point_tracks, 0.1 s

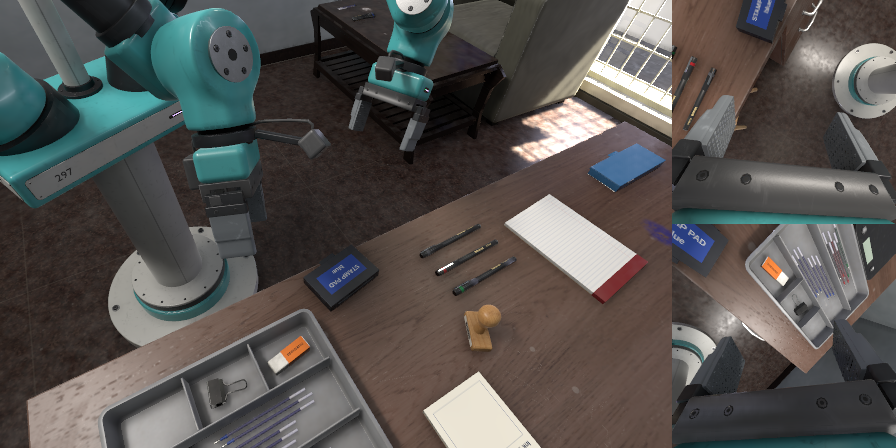R -111 4 450, 10 92 37, 6 37 -93, 94. L 80 -157 639, -30 89 36, -78 -44 44, 94. Camera 551, 4 -65 -76
0: (222.4, 125.9, 0.405)
1: (250.7, 210.7, 0.503)
2: (234.9, 246.7, 0.397)
10: (406.8, 59.7, 0.596)
11: (354.7, 121.7, 0.664)
12: (410.1, 143.7, 0.614)

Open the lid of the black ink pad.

0: (239.1, 127.2, 0.441)
1: (259.5, 211.7, 0.531)
2: (258.7, 235.7, 0.423)
10: (410.9, 85.8, 0.594)
11: (354.8, 143.5, 0.656)
12: (409.3, 169.2, 0.603)
